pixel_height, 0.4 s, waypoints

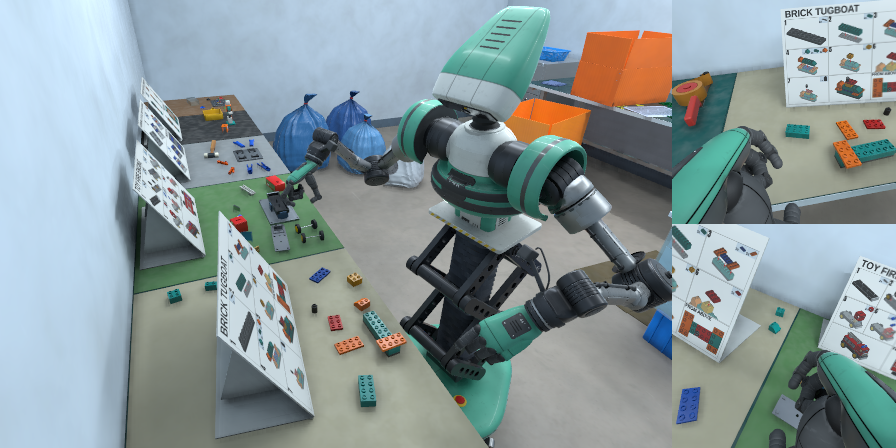R -99 598 1103, 13 94 -32, -93 0 -37, 30, tips 16 16 107, 16 78 107, 7 43 74, -10 40 66, -21 39 59. L 268 617 580, -26 85 45, 86 0 51, 26, tips 16 -18 112, 16 -75 113, 7 -44 73, -10 -41 65, -22 -39 59. Base. Camera 754, 0 51 86, 100 0 0

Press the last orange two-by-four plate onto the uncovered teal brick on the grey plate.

R302205156500500500501t500500500i501500500m500501499r500500500l500500500 L444336125492536497501t500499496i500500496m499500499r500500501l501500499 B500500500
